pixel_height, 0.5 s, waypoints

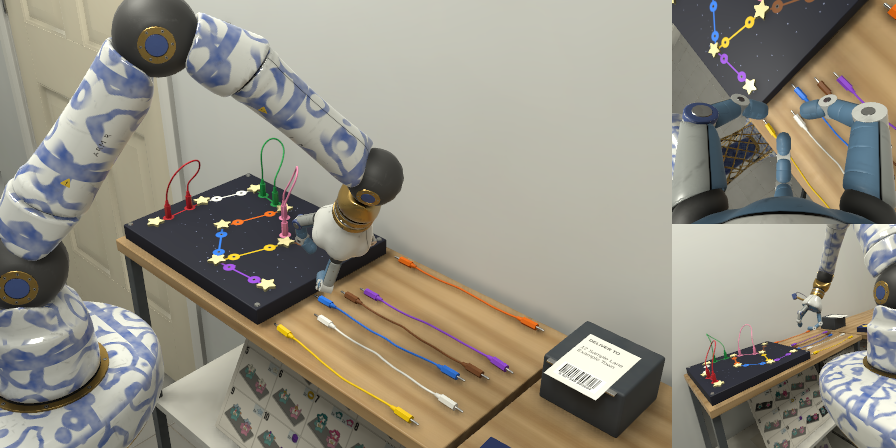R -33 684 1079, -29 82 49, 75 51 -41, 39, tips 0 -27 133, 24 14 132, -24 14 132. Base. Camera 788, -1 50 87, 100 2 0

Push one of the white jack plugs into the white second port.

R331313031486540526501t500500500i500500500m500500500 B500500500
